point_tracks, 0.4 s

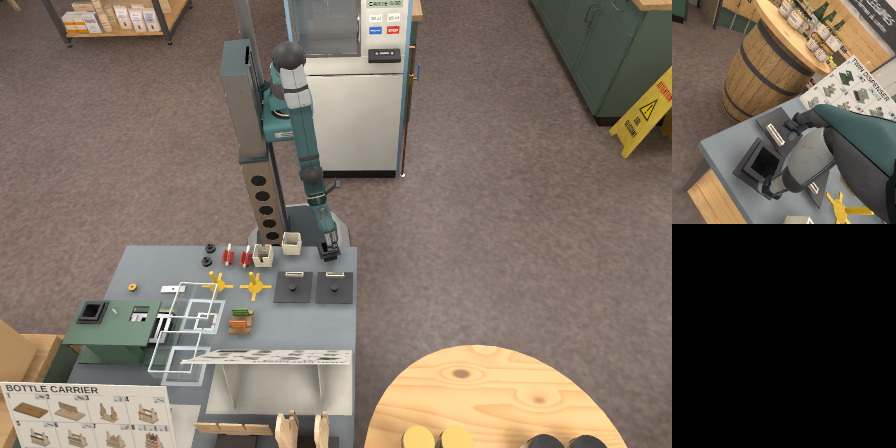R -25 50 1534, 6 65 75, 25 72 -65, 74, tips 16 2 124, 24 91 126, 6 91 125. Base. Camera 2067, -5 -64 -76
0: (325.2, 214.2, 1.444)
1: (324.6, 227.5, 1.564)
2: (331.1, 247.8, 1.504)
3: (0.016, 0.002, 0.124)
4: (0.024, 0.091, 0.126)
5: (0.006, 0.091, 0.125)
base: (0.000, 0.000, 0.000)

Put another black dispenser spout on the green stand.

0: (325.4, 214.2, 1.444)
1: (324.7, 227.5, 1.565)
2: (331.2, 247.8, 1.504)
5: (0.006, 0.092, 0.125)
base: (-0.003, 0.000, 0.001)
